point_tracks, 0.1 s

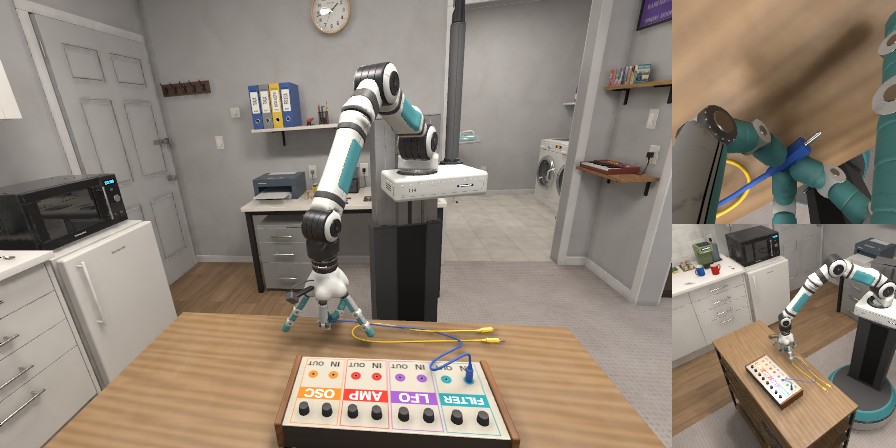R -15 241 768, 7 94 32, 18 -33 93, 7, tips 0 -11 131, 101 -33 139, 7 10 132, -7 10 132, -101 -33 139. Base. Camera 505, -7 -94 -33
0: (325.1, 278.3, 0.729)
1: (327.8, 325.6, 0.755)
2: (330.0, 318.6, 0.781)
3: (0.000, -0.011, 0.131)
4: (0.101, -0.033, 0.139)
5: (0.007, 0.010, 0.132)
6: (-0.007, 0.010, 0.132)
7: (-0.101, -0.033, 0.139)
base: (0.000, 0.000, 0.000)

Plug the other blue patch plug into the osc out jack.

0: (324.5, 270.9, 0.723)
1: (327.7, 317.9, 0.753)
2: (329.3, 312.9, 0.771)
3: (0.000, 0.003, 0.120)
5: (-0.001, -0.001, 0.122)
6: (0.001, -0.001, 0.122)
